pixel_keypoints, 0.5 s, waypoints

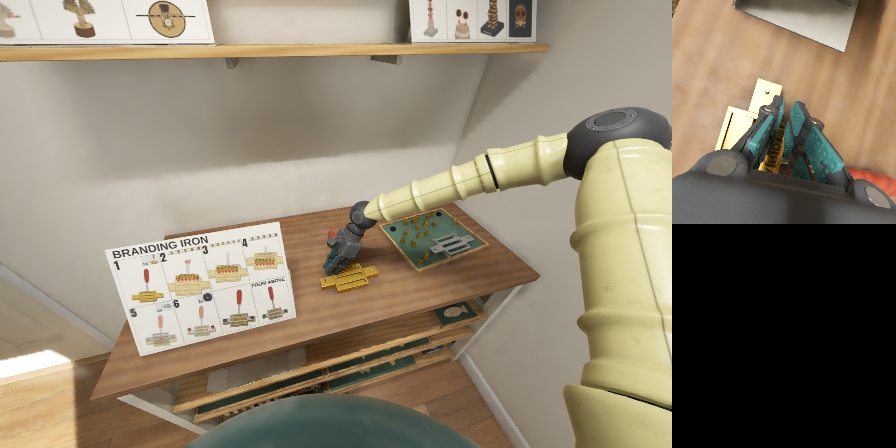R -13 152 779, -42 77 47, -30 -61 73, 12. Base. Camera 665, 0 -77 -64

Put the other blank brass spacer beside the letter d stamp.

R511526500498571493494557507 B500500500
